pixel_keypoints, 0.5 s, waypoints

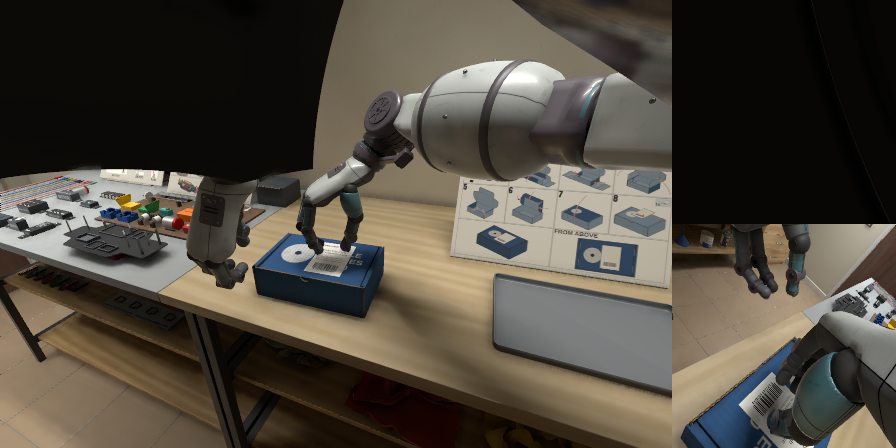R -8 38 627, 2 90 43, -100 2 1, 31, tips 21 32 153, 30 84 154, 6 83 154. L -168 47 544, 5 39 92, 24 -90 36, 24, tips 21 -36 153, 30 -80 154, 6 -81 154. Base. Camera 1279, -4 -90 -43

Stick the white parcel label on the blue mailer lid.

R550423407559520414534520414t500500500i500500500m500501500 L371501500405523500396559500t500499500i500500500m500501500 B500500500
